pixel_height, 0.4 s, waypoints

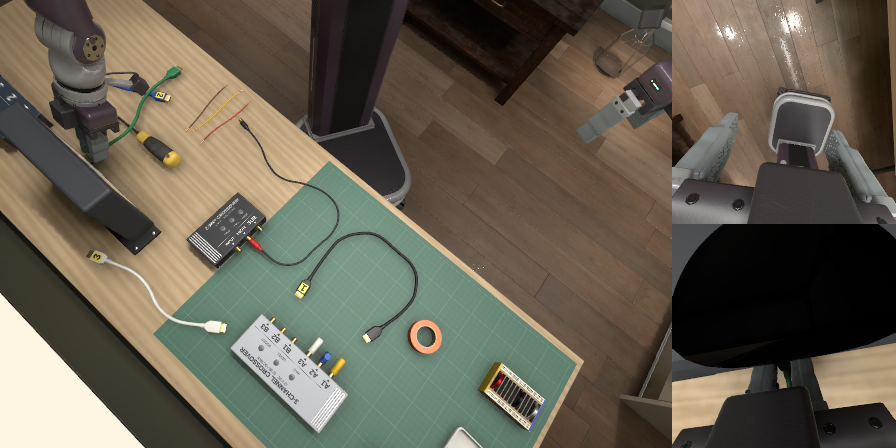R -397 617 340, -28 91 -31, -75 -1 66, 19. L 498 433 332, 0 100 0, -94 0 -33, 94. Base. Camera 659, 10 94 32, 99 -10 0

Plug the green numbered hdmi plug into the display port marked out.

R088153043499499501482 L612124226500500500500 B500500500
